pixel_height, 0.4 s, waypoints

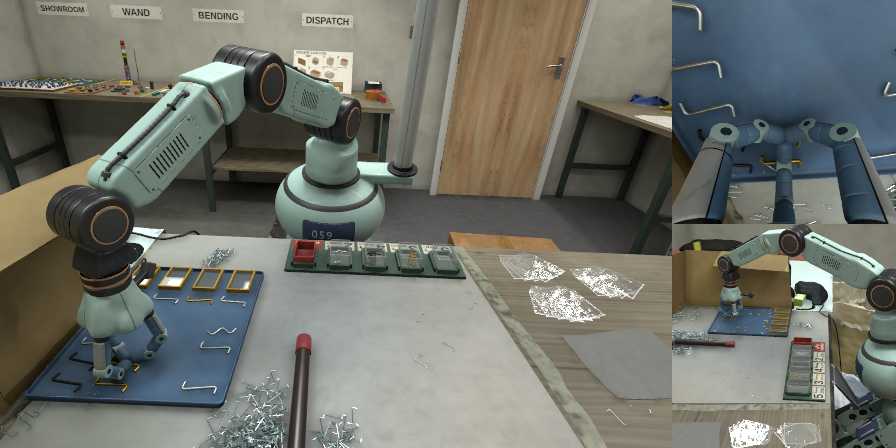R -299 484 454, 0 100 0, 80 0 -59, 2, tips 0 -7 133, 7 4 133, -9 5 133. Base. Camera 488, 2 45 89, 100 -4 0

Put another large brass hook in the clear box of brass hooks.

R129359010500499500498t500506496i492496495m509495495 B500500500
